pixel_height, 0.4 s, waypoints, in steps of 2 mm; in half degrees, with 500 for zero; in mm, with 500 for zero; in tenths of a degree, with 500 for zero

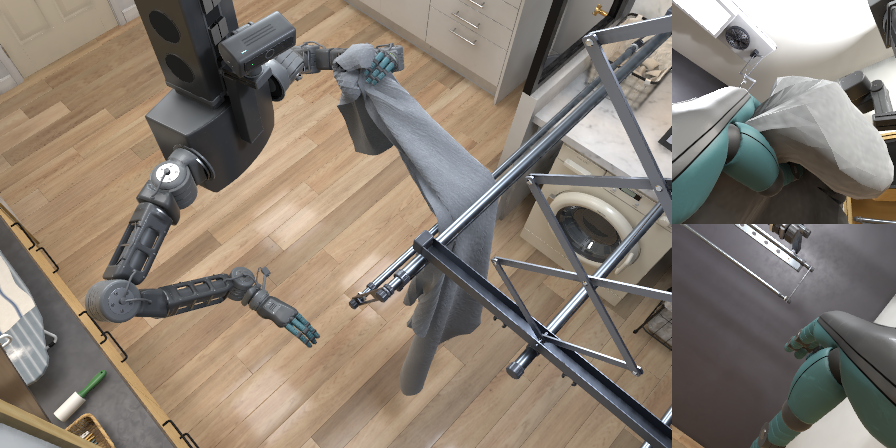R -152 1496 567, 49 79 -37, 64 -61 -46, 96, tips 15 -12 123, 21 106 124, 4 107 126, -13 107 121. L 37 1138 1177, -60 1 -80, -36 89 29, 9, tips 21 -35 123, 20 -64 122, 3 -54 128, -12 -55 121. Base. Camera 2785, -3 85 52, 100 4 0

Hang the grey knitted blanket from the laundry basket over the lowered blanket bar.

R301331645t500500500i500500500m500500500r500500500 L360111748506506469491t501462478i500508498m503521489r500503498 B500500500
